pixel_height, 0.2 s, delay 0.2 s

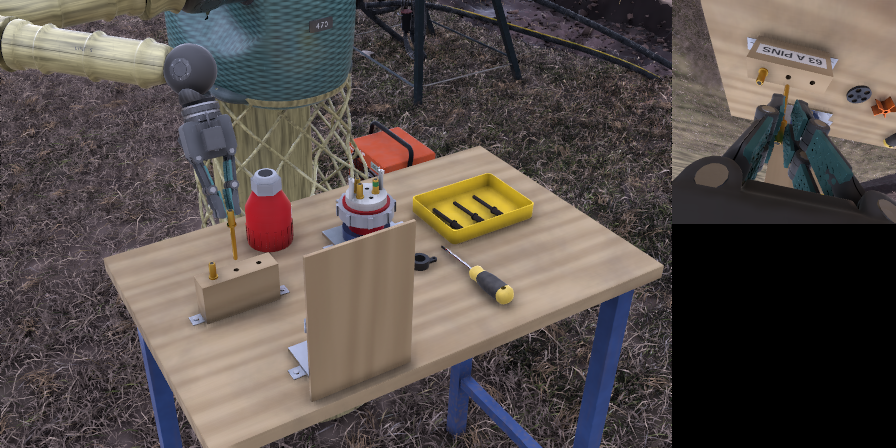R -199 723 1173, 22 86 -45, 91 -2 41, 11. Base. Camera 913, -1 54 84, 100 2 0

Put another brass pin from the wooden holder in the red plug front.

R253167239501510501496 B500500500
